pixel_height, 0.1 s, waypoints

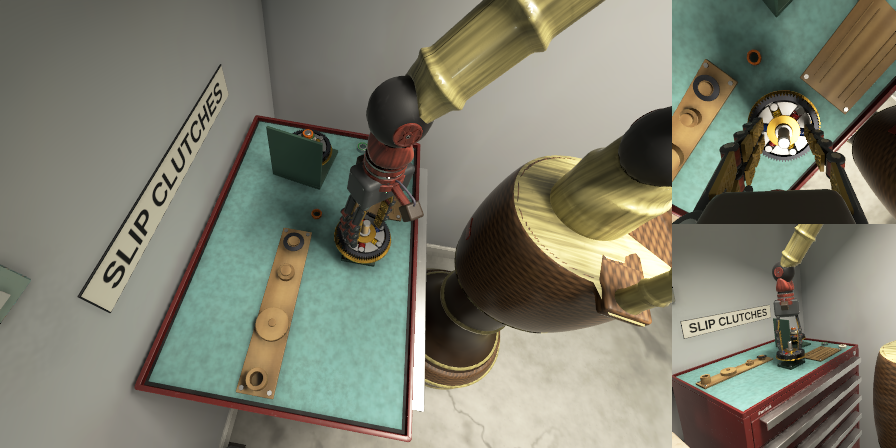R 100 529 316, 0 100 0, 86 0 51, 59. Camera 609, 7 85 52, 100 -8 0

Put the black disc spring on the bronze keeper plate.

R365225082500498500500
